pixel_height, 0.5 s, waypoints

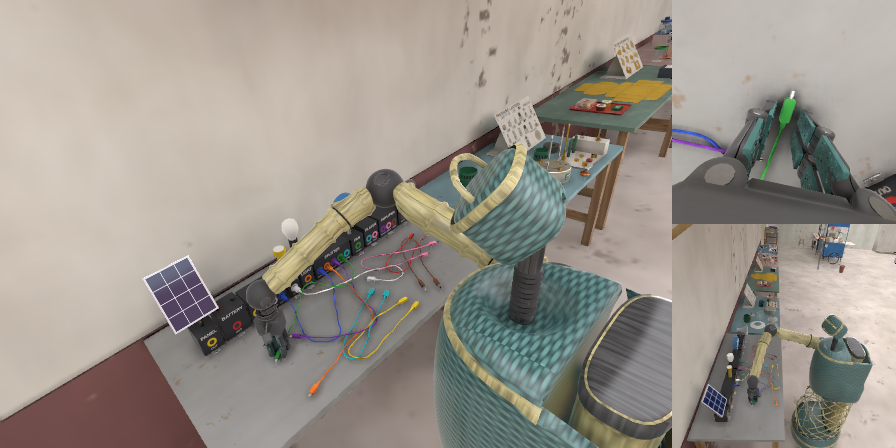R -322 956 837, 0 100 1, -98 0 22, 31. Base. Camera 976, -7 52 85, 99 14 0

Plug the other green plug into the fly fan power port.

R278347020500500500469 B500500500
